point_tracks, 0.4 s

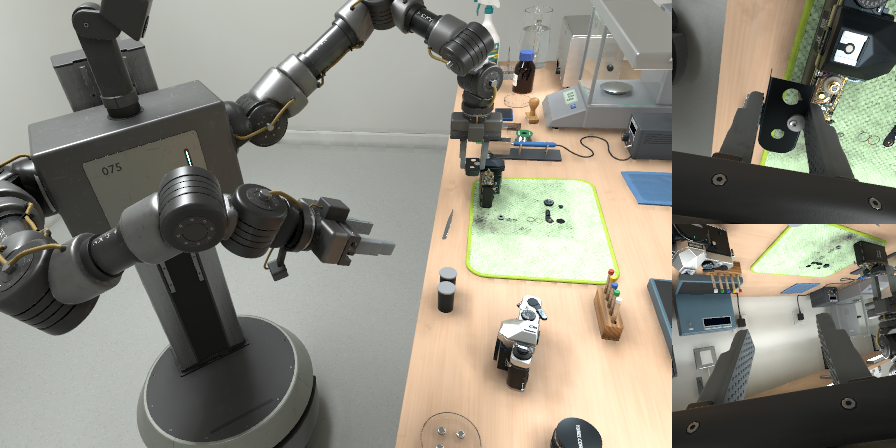R 59 20 739, 80 12 58, -47 -47 74, 52. L 328 -147 1156, 9 81 58, 97 6 -24, 34. Camera 704, -10 -80 -59
0: (308.5, 227.6, 0.669)
1: (386.7, 248.4, 0.712)
2: (361.7, 225.1, 0.766)
10: (475.6, 115.0, 1.085)
11: (483.4, 162.2, 1.149)
12: (460.1, 161.5, 1.162)

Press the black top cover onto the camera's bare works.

0: (308.4, 227.8, 0.669)
1: (386.7, 248.5, 0.712)
2: (361.6, 225.2, 0.766)
10: (489.7, 119.5, 1.085)
11: (489.5, 166.3, 1.153)
12: (480.8, 166.0, 1.157)
